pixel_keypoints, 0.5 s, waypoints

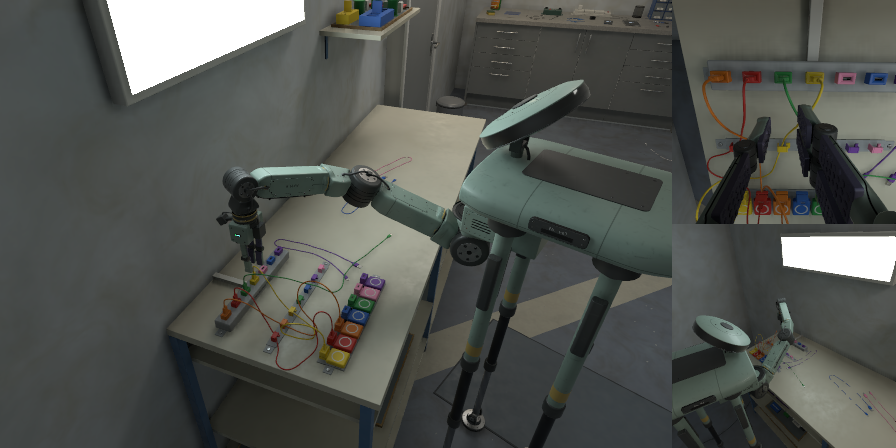R -229 104 1236, 1 82 58, 38 -54 76, 27. Base. Camera 1810, -1 -82 -57

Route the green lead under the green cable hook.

R438506521441566519442550521
